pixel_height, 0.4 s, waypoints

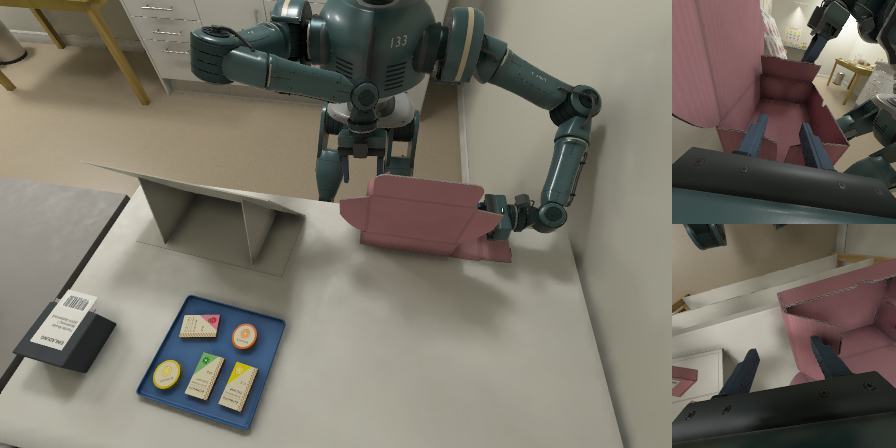R 60 614 544, 4 95 -32, 98 -10 -17, 72. L 289 661 457, -97 18 16, 18 7 98, 45. Base. Camera 738, -1 83 55, 100 1 0

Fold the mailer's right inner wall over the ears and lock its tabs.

R372198086475502516501 L452218066502500498503 B500500500
